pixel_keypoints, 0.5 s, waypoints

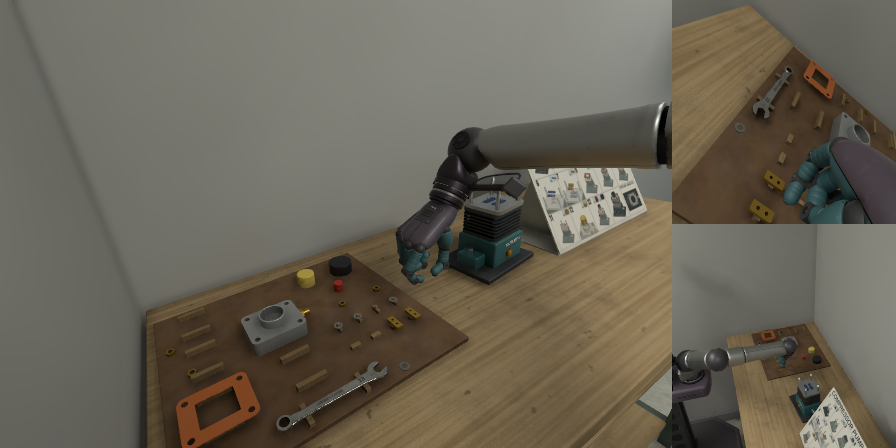R 161 99 578, 9 91 40, -85 28 -44, 9, tips 17 30 106, 17 64 108, 6 43 74, -10 41 66, -22 40 59. Base. Camera 417, -9 -91 -40

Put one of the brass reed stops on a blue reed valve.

R575529521581611521567622518t499499500i500500500m500500499r500500500l500500500 B500500500
